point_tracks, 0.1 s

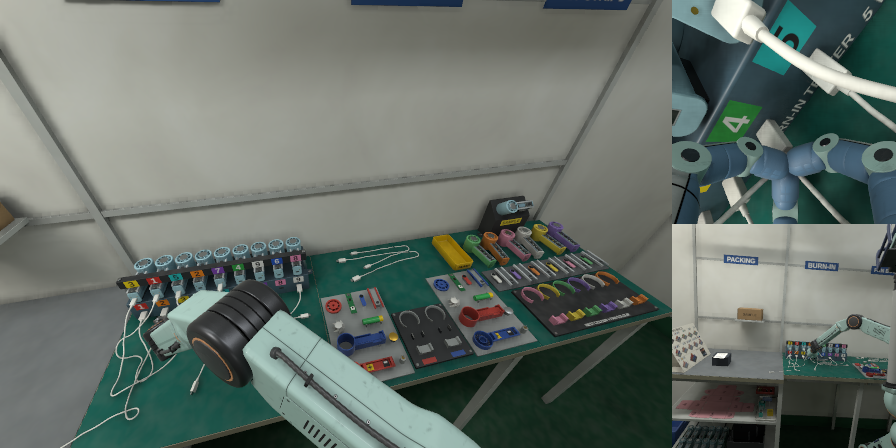R -414 267 819, -19 8 98, 21 98 -4, 0, tips 0 -5 130, 8 6 132, -8 6 132. Base. Camera 731, 0 -81 -59
0: (189.6, 318.8, 0.702)
1: (202.7, 304.9, 0.820)
2: (203.9, 311.2, 0.819)
3: (0.000, -0.005, 0.130)
4: (0.008, 0.006, 0.132)
5: (-0.008, 0.006, 0.132)
base: (0.000, 0.000, 0.000)

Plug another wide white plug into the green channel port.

0: (190.7, 315.8, 0.711)
1: (203.5, 302.4, 0.829)
2: (204.7, 308.6, 0.828)
3: (0.000, 0.002, 0.126)
4: (-0.006, -0.003, 0.121)
5: (0.006, -0.003, 0.121)
